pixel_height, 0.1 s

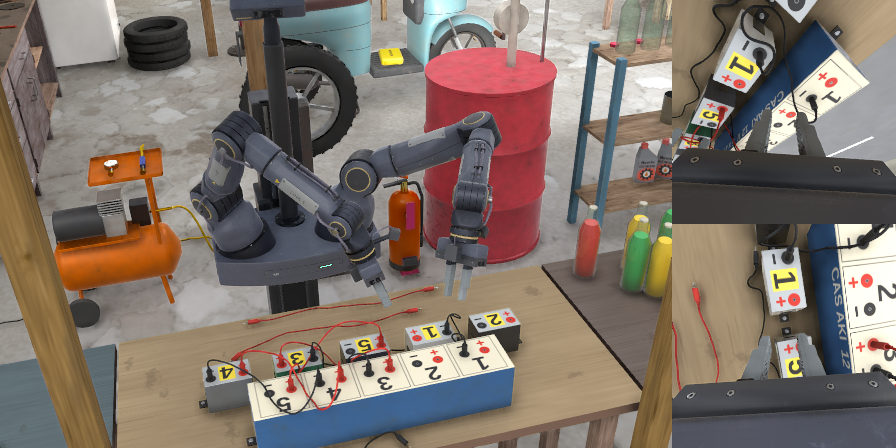R 57 1094 1424, 37 92 -11, 14 -17 -97, 31. L 218 1063 1391, -18 89 -42, 73 -17 -66, 28. Base. Camera 1282, -3 53 85, 100 5 0

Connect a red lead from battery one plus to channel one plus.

R364297188494493515502 L446285218511505485500 B500500500
